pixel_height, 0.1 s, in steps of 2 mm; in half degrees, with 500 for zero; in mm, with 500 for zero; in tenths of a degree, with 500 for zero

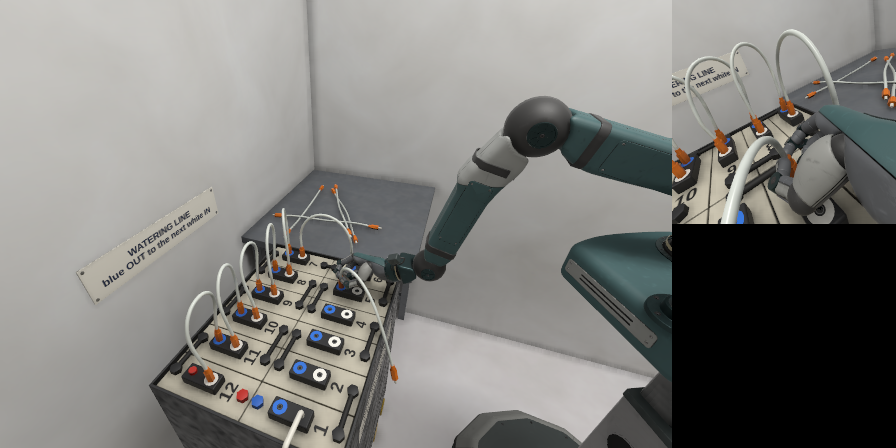R -2 573 614, -81 48 -33, -38 -2 92, 0, tips 19 40 103, 19 57 106, 6 44 65. Base. Camera 1479, 0 54 84, 100 1 0

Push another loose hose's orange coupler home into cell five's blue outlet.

R337287444499500498500t502520489i504479488m500500500 B500500500
